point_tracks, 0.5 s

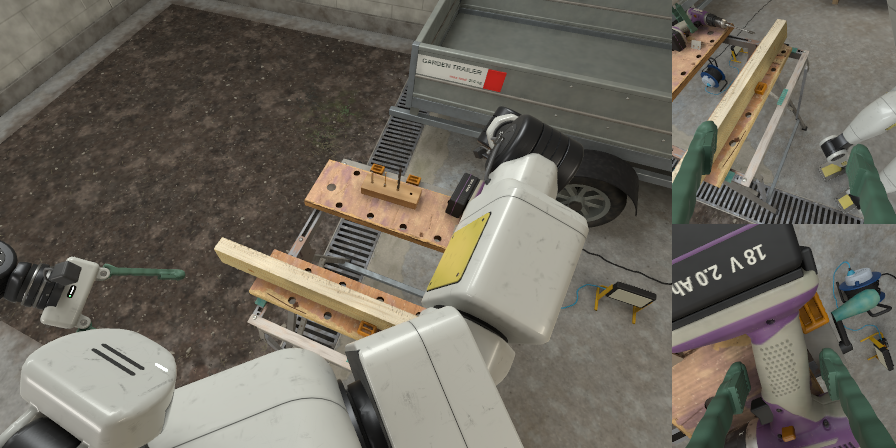R 456 -41 1093, 19 59 78, 69 -65 32, 69. L -290 153 664, 79 35 50, -17 91 -38, 124. Camera 948, -6 -55 -83
0: (505.9, 178.7, 0.999)
1: (490.5, 218.4, 1.079)
2: (508.2, 198.1, 1.107)
10: (84.0, 295.2, 0.604)
11: (148.4, 358.1, 0.637)
12: (176.6, 272.7, 0.691)

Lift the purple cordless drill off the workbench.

0: (505.0, 182.0, 1.009)
1: (489.8, 221.0, 1.089)
2: (507.4, 200.7, 1.117)
